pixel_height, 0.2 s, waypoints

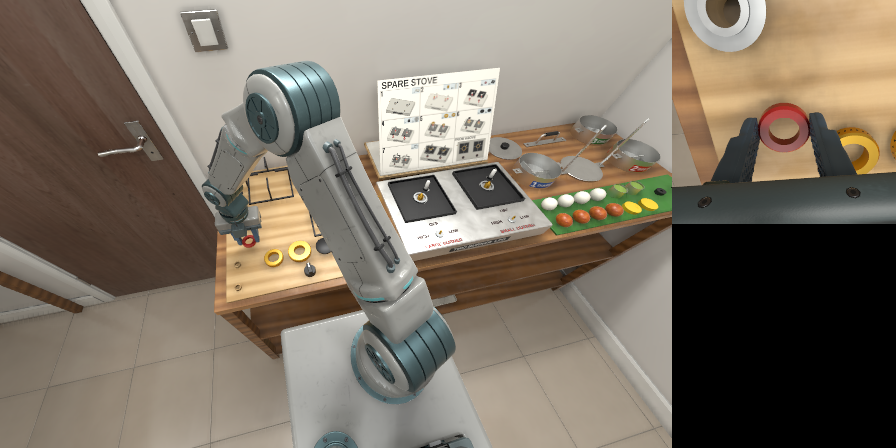R -264 669 425, -1 100 0, 98 1 21, 40. Base. Head -14 54. Camera 728, 0 81 58, 100 0 0

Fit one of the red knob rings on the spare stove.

R279231083499501500490 B500500500
